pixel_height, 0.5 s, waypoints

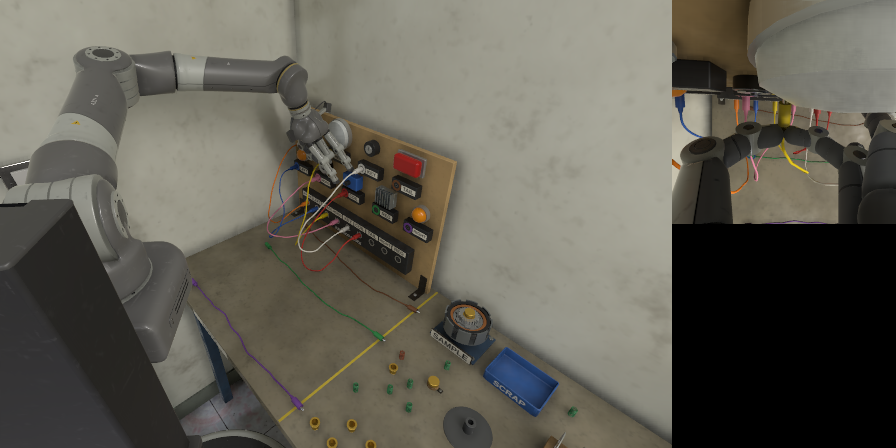R -46 490 1027, 28 94 20, 66 -3 -75, 0, tips 0 -13 158, 30 97 175, 0 10 160, -30 97 175. Base. Camera 798, 0 58 82, 100 0 0

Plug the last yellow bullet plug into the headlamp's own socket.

R320158317500500500500t500504498i500499500m500493497r500499500 B500500500
